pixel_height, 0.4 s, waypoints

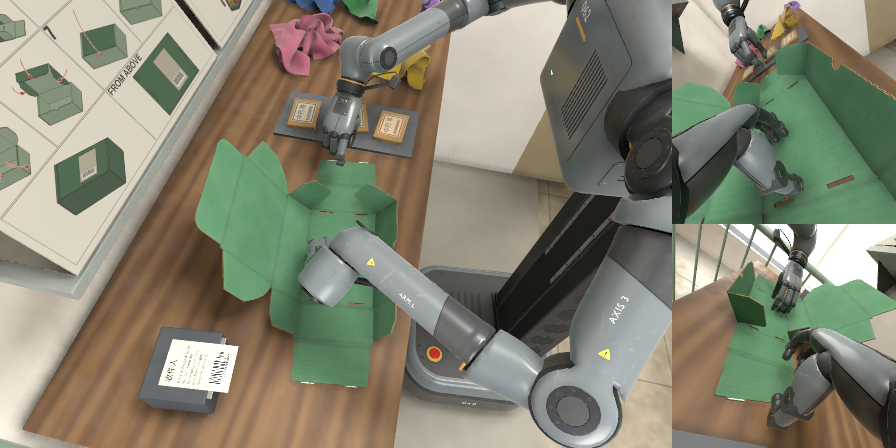R 32 754 716, -1 99 -11, -42 -10 -90, 33, tips 17 12 111, 27 80 112, 6 44 75, -13 41 67. L 4 789 414, -1 100 1, 7 1 -100, 64, tips 17 -6 124, 27 -86 125, 6 -87 125, -16 -87 121. Base. Camera 808, 2 83 56, 100 -2 0

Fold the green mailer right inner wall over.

R343163013501473506499t500500500i500500500m500500500r500500499 L330279003498499498485t500490500i500502500m500502501r500500500 B500500500
